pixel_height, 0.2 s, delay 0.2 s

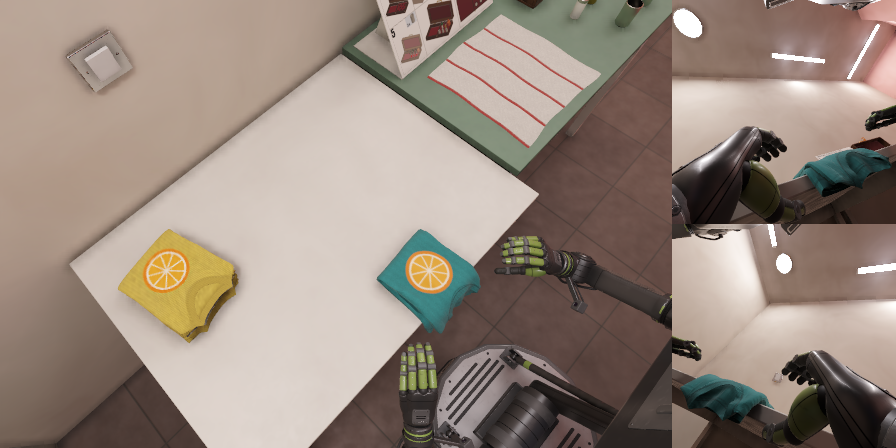R 347 933 317, -99 13 -1, -13 -99 0, 72, tips 15 4 125, 21 92 125, 4 90 125, -12 91 122, -28 92 108. L 145 943 121, 0 10 99, 1 99 -10, 71, tips 15 -4 124, 21 -90 125, 4 -90 125, -13 -90 122, -28 -92 108. Base. Camera 942, -4 91 42, 100 4 0

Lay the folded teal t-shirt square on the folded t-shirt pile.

R500264004500502504499t500500500i500498500m500500500r500500500l500500500 L421354000500501500501t500500500i500501500m500501500r500501500l500500500 B500500500
